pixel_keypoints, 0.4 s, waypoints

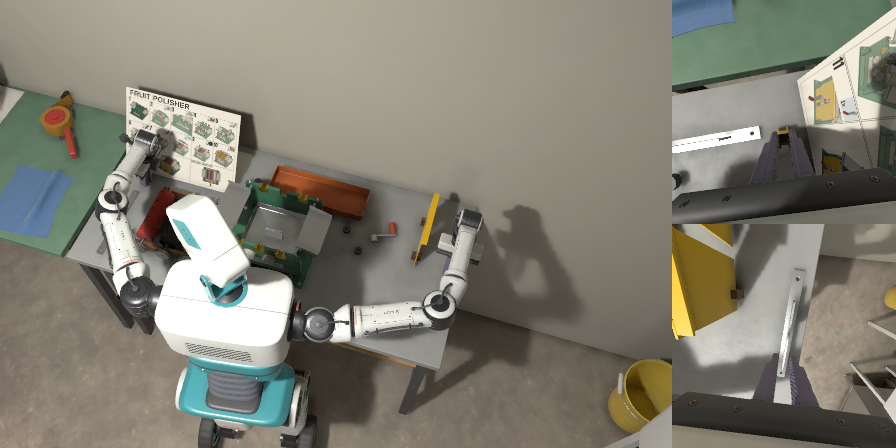R 353 174 1937, -11 71 70, 94 30 -15, 19. L -681 -157 2208, -26 43 86, 33 -80 50, 18. Base. Camera 1832, 2 -52 -85

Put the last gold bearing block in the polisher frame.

R621544501606579501618585501 L310391471314416471310421475 B500500500
